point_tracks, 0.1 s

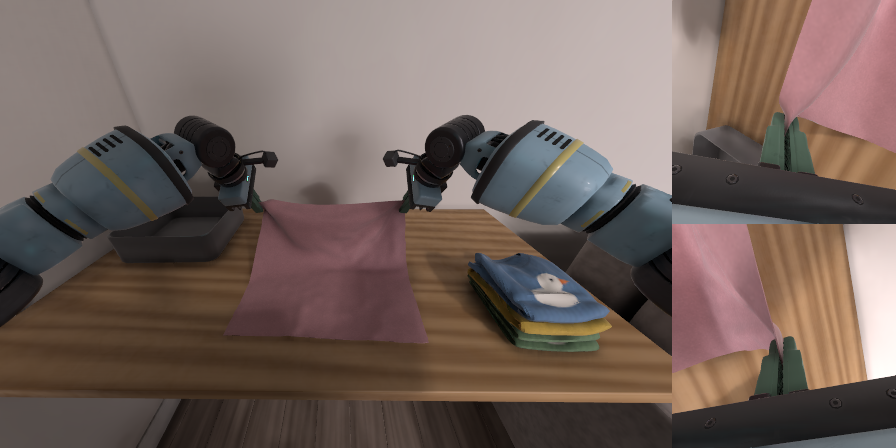R 171 -43 561, -14 46 88, 7 -88 47, 2. L -197 -44 565, 12 46 88, 6 88 -47, 3. Base. Head 0 30. Camera 1180, 0 -87 -50
0: (427.0, 174.8, 0.455)
1: (403.5, 209.7, 0.555)
2: (402.9, 202.3, 0.566)
10: (232.0, 174.6, 0.459)
11: (256.5, 209.3, 0.559)
12: (257.5, 201.7, 0.570)
base: (0.000, 0.000, 0.000)
head: (0.000, 0.523)

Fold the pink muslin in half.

0: (427.6, 174.7, 0.452)
1: (403.8, 209.4, 0.552)
2: (403.2, 202.6, 0.562)
10: (231.0, 174.4, 0.456)
11: (255.9, 208.8, 0.557)
12: (256.8, 202.1, 0.566)
